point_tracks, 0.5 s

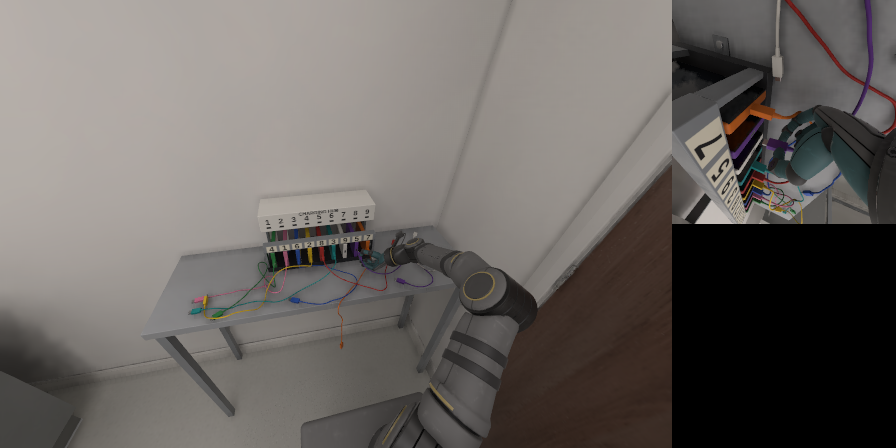R 83 121 824, -92 -23 32, -1 83 56, 3, tips 15 27 90, 18 48 92, 6 38 53. Base. Camera 1504, 0 -81 -59
0: (390.0, 265.3, 0.786)
1: (357.7, 253.5, 0.818)
2: (357.2, 258.2, 0.831)
3: (0.015, 0.027, 0.090)
4: (0.018, 0.048, 0.092)
5: (0.006, 0.038, 0.053)
base: (0.000, 0.000, 0.000)

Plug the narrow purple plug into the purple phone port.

0: (389.9, 266.2, 0.788)
1: (357.7, 254.7, 0.822)
2: (357.3, 258.8, 0.833)
3: (0.016, 0.035, 0.087)
4: (0.018, 0.040, 0.087)
